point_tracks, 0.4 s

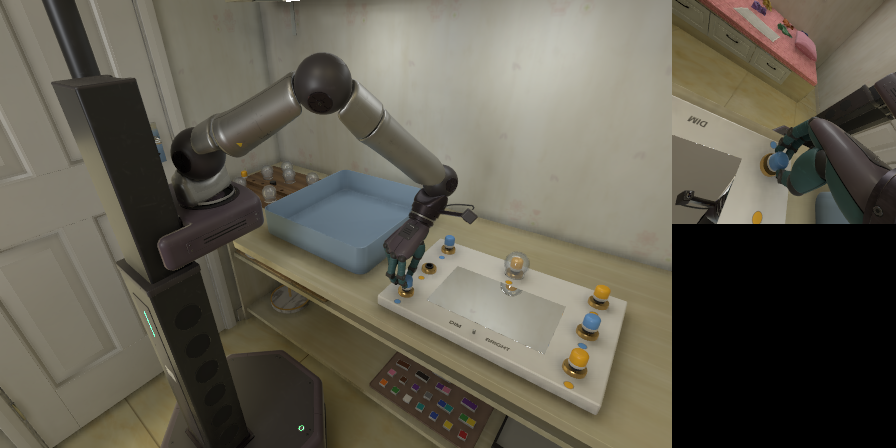R 164 128 839, 5 87 50, -79 34 -51, 15, tips 9 31 123, 24 62 125, 5 60 124, -10 43 56, -22 41 51. Base. Camera 606, -5 -87 -49
0: (407.7, 234.2, 0.780)
1: (410.4, 274.7, 0.848)
2: (400.1, 281.1, 0.830)
3: (0.009, 0.031, 0.123)
4: (0.024, 0.062, 0.125)
5: (0.005, 0.060, 0.124)
6: (-0.010, 0.043, 0.056)
7: (-0.022, 0.041, 0.051)
base: (0.000, 0.000, 0.000)

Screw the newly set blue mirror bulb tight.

0: (408.4, 234.5, 0.778)
1: (410.9, 275.3, 0.846)
2: (400.8, 281.2, 0.829)
3: (0.009, 0.030, 0.123)
4: (0.024, 0.063, 0.125)
5: (0.005, 0.061, 0.124)
7: (-0.021, 0.041, 0.052)
